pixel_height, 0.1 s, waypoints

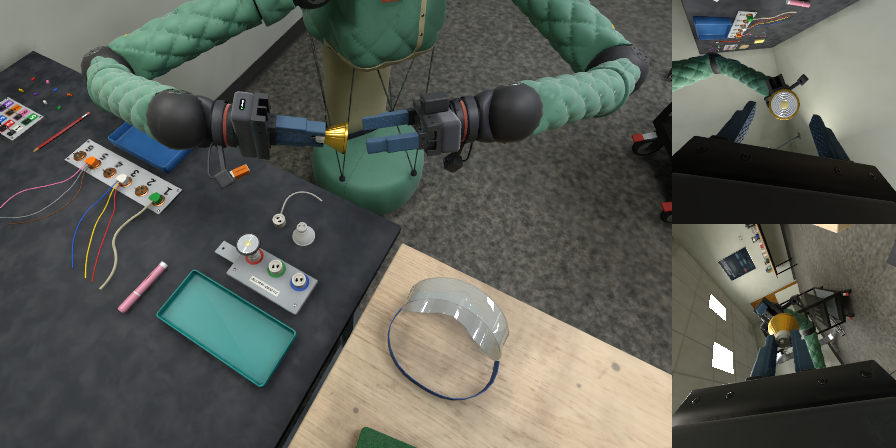R -40 426 402, 99 14 -3, -13 97 20, 21. L 45 427 403, -99 10 -7, 2 -40 -92, 76. Camera 725, -2 87 49, 100 2 0

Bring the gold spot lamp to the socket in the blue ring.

R316133300500500501479 L366133298500500500497
